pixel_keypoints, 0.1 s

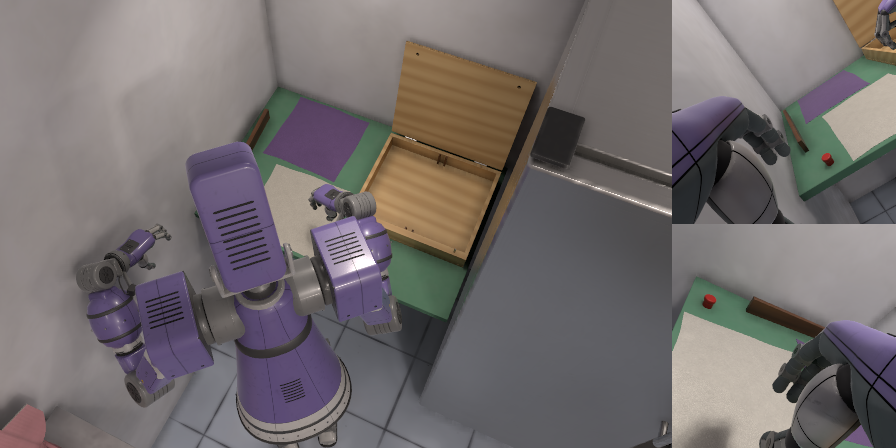R -38 -38 1779, -9 37 92, -67 -71 22, 36, tips 15 21 124, 24 72 125, 6 72 125, -10 41 66. L -478 72 1636, 18 19 97, -39 91 -10, 69, tips 15 -5 124, 23 -89 125, 6 -89 125, -10 -40 66. Base. Camera 1687, -2 -48 -88

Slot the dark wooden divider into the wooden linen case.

R489454500493489500480469500t500500500i500499500m500500500r500500500 L301528500315563500331514501t500500500i500500500m500500501r500500499 B508494563
